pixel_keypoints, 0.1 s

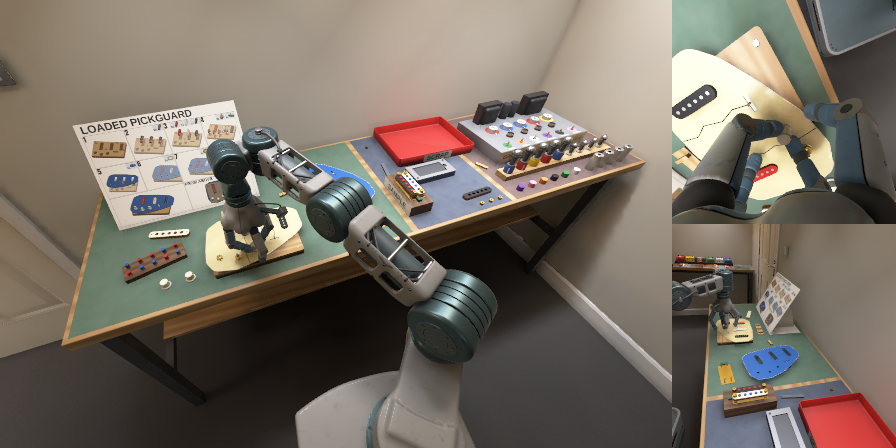R -219 54 775, 0 69 72, -81 42 -41, 10, tips 0 -14 156, 48 0 157, 0 15 156, -59 0 157. Base. Head -13 47. Camera 647, 0 -69 -73

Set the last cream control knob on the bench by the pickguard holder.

R405477512422527498414532504t500537473i500500500m500447444r499500500
